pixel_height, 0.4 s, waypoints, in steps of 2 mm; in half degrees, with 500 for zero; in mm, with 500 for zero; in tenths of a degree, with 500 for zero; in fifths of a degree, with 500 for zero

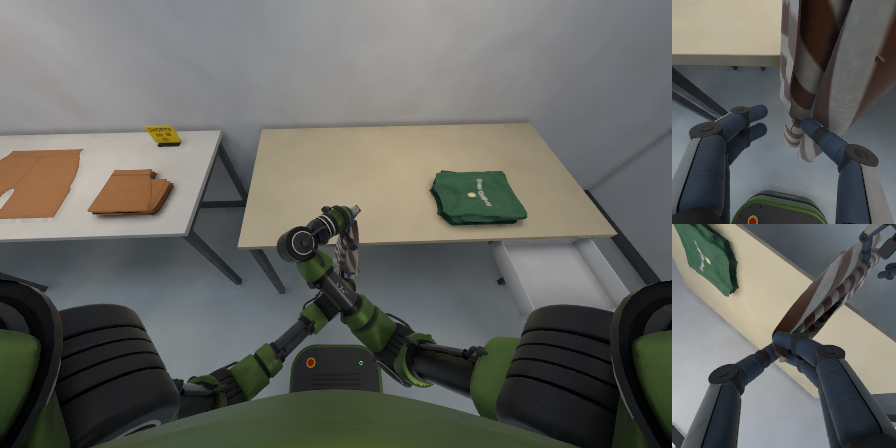R 40 582 387, 34 76 56, -70 60 -39, 0, tips 0 -8 143, 12 -2 144, -12 3 146. L 8 897 348, -16 64 75, 99 14 8, 37, tips 0 27 146, 12 -26 147, -12 -26 147. Base. Head 0 57. Camera 1714, 0 84 54, 100 0 0

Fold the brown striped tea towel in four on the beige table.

R348218566500500500500t500526484i500482489m500477487 L336266402500500500501t500500499i500500500m500499500 B499500500 E499500
